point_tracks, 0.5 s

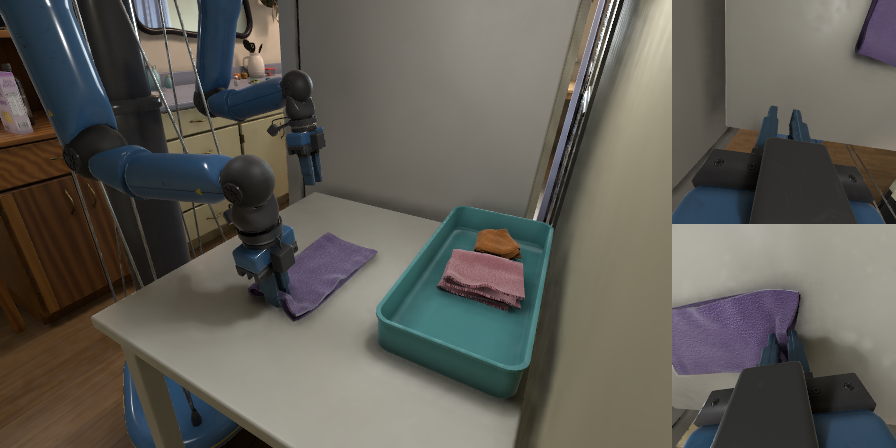R -102 123 651, 10 82 57, -56 52 -65, 15. L -59 -116 954, 15 92 36, -53 38 -76, 20. Base. Camera 1218, 0 -89 -45
0: (262.4, 238.6, 0.583)
1: (283.3, 286.7, 0.662)
2: (270.0, 299.6, 0.639)
10: (303.7, 130.5, 0.910)
11: (307.6, 180.1, 0.939)
12: (316.6, 175.6, 0.969)
base: (0.000, 0.000, 0.000)

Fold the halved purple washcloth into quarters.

0: (265.2, 236.6, 0.587)
1: (283.4, 286.5, 0.664)
2: (273.9, 295.7, 0.647)
10: (304.0, 130.5, 0.909)
11: (307.9, 180.2, 0.938)
12: (316.8, 175.6, 0.968)
